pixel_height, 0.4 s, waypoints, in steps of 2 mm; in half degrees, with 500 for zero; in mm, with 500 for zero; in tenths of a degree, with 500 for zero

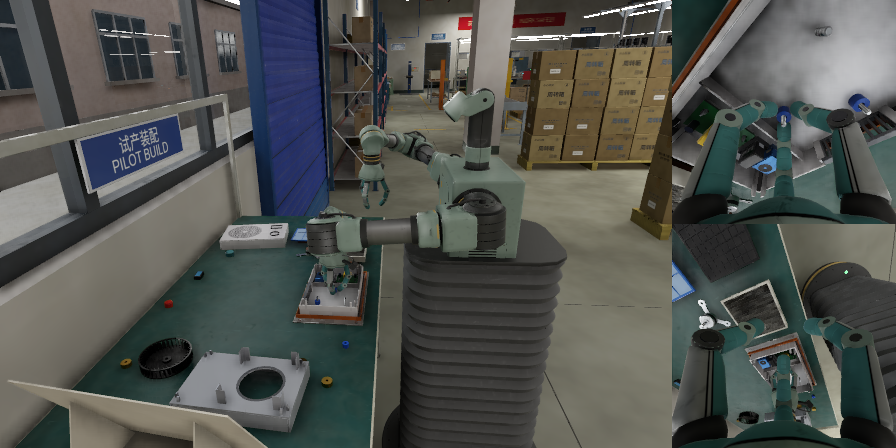R 116 498 1484, 0 100 0, 52 0 -85, 53, tips 0 -34 147, 30 17 147, -30 17 147. L -29 700 1210, -2 100 -1, -30 -1 -96, 19, tips 0 17 147, 15 -9 146, -16 -9 147. Base. Camera 1545, -1 36 93, 100 3 0

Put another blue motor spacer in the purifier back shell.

Rt500500500i500501501m500501501 L333287422500500500508t500503499i502498500m499499500 B500500500
